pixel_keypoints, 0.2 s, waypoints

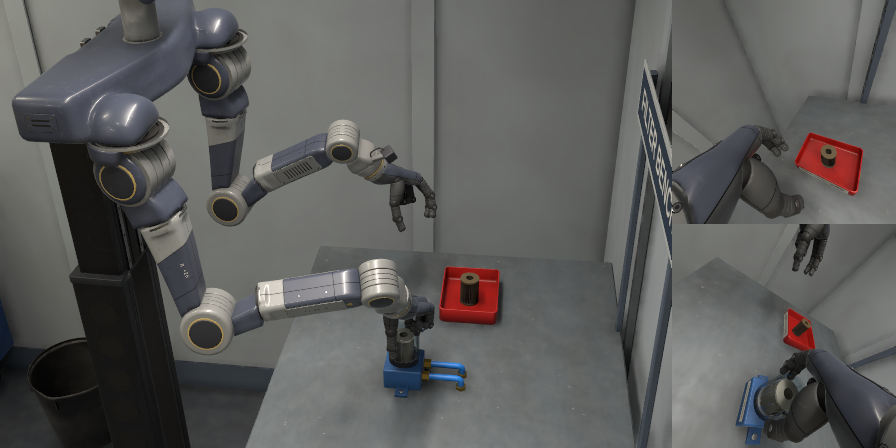R 128 220 1692, 6 86 51, 49 -47 73, 66, tips 15 6 125, 24 88 126, 6 87 126, -10 41 66, -22 39 60. L 168 -12 1886, 27 93 23, -78 36 -51, 65, tips 15 -7 125, 24 -86 126, 6 -87 126, -10 -41 65, -22 -39 60. Base. Camera 2014, -5 -85 -52

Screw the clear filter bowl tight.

R565595499567693497566653501t500500500i500501500m500500500r500500500l500500500 L563410500562502499593478501t500500500i500500500m500500500r500500500l500500500 B500500500
